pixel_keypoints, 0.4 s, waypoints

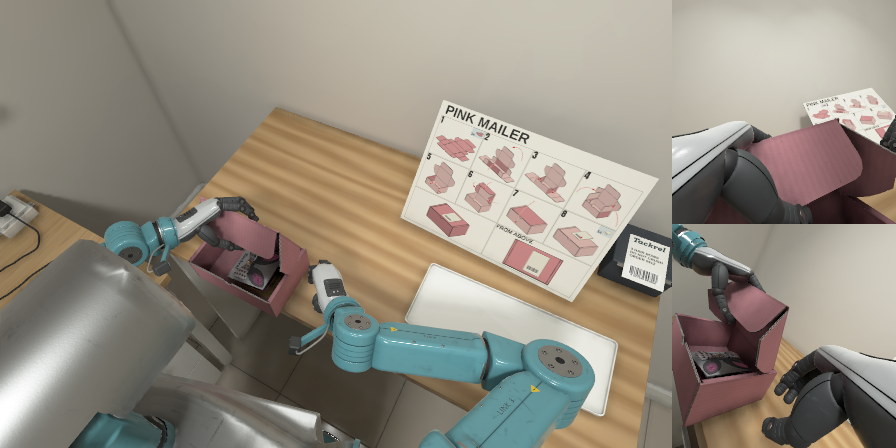R -41 133 831, -25 29 92, -7 -96 28, 29, tips 15 25 124, 21 68 125, 4 69 125. L -189 13 863, 74 34 58, -43 90 3, 49, tips 14 -12 124, 21 -77 125, 4 -75 125. Base. Camera 873, -6 -55 -83

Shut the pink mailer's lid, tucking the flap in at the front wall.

R483586496480621498473592496t500500500i500499500m500500500 L356478503404525502415491502t503494500i500502500m500501500 B500501500
